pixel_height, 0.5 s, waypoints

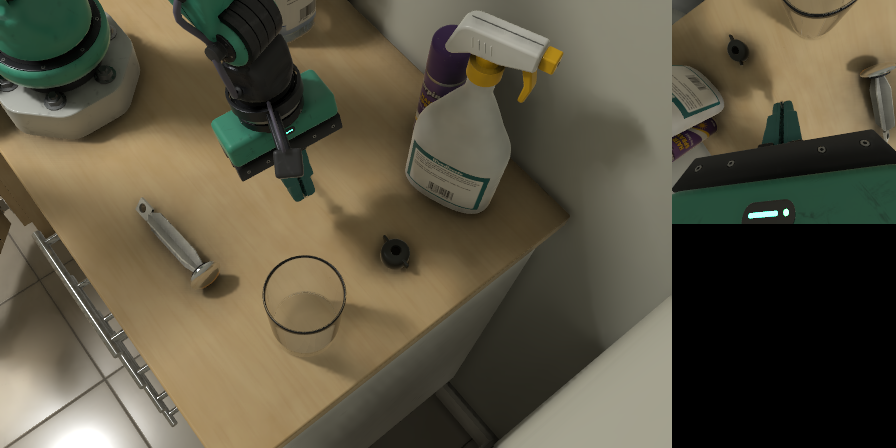R -20 675 388, 21 97 -13, -86 12 -50, 3. Camera 743, 2 89 45, 100 -3 0

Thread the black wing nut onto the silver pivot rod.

R391200128460470464497
